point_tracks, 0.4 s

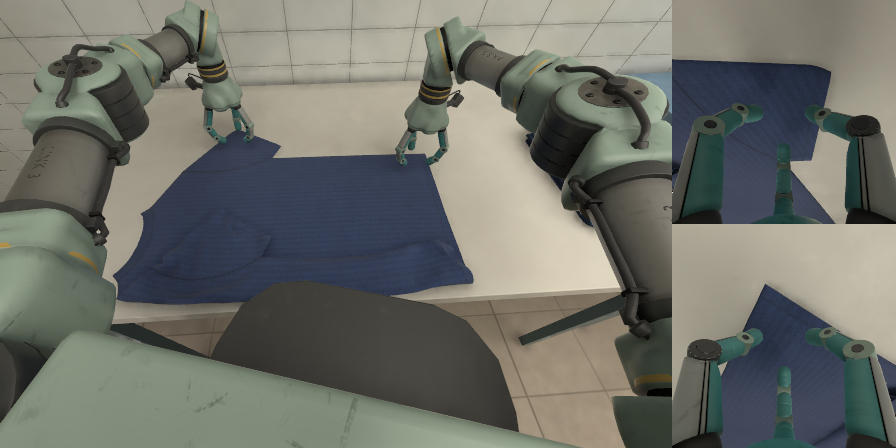R 197 -172 668, 0 58 82, 6 81 -58, 56, tips 0 -36 147, 31 18 147, -31 18 146. L -269 -241 719, 0 58 81, -6 -81 58, 55, tips 0 36 146, 31 -18 146, -31 -18 146. Base. Head 11 54. Camera 490, 0 -58 -82
0: (427.6, 109.5, 0.570)
1: (410.8, 144.2, 0.690)
2: (417.7, 164.5, 0.646)
3: (0.000, -0.036, 0.147)
4: (0.031, 0.018, 0.147)
5: (-0.031, 0.018, 0.146)
10: (218.9, 88.7, 0.621)
11: (236.8, 124.5, 0.741)
12: (232.4, 141.9, 0.697)
13: (0.000, 0.036, 0.146)
14: (0.031, -0.018, 0.146)
15: (-0.031, -0.018, 0.146)
base: (0.000, 0.000, 0.000)
head: (0.199, 0.948)

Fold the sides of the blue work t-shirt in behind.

0: (426.0, 118.7, 0.587)
1: (409.8, 151.0, 0.706)
2: (416.5, 171.3, 0.663)
10: (222.3, 95.9, 0.642)
11: (239.1, 129.6, 0.762)
12: (235.0, 146.8, 0.718)
